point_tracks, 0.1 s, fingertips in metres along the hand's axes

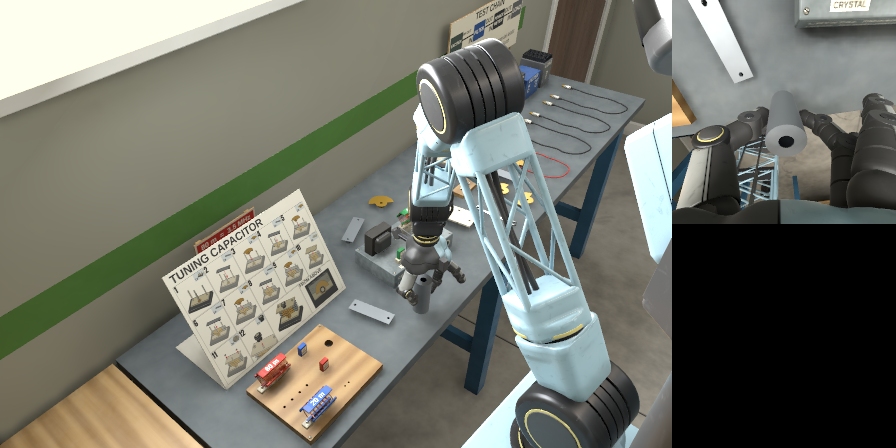R 212 167 1390, 5 76 65, 78 -43 45, 34, tips 0 -30 175, 30 107 171, 0 28 177, -30 106 171. Base. Camera 1095, -3 -78 -63
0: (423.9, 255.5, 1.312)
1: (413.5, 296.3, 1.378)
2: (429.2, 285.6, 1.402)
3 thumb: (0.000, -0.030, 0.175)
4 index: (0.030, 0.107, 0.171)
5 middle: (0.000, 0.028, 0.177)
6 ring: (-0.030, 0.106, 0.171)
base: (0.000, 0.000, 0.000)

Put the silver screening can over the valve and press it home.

0: (422.8, 233.3, 1.315)
1: (414.7, 273.7, 1.383)
2: (426.2, 266.2, 1.401)
3 thumb: (0.000, 0.003, 0.160)
4 index: (0.030, 0.105, 0.172)
5 middle: (0.000, -0.022, 0.150)
6 ring: (-0.030, 0.103, 0.173)
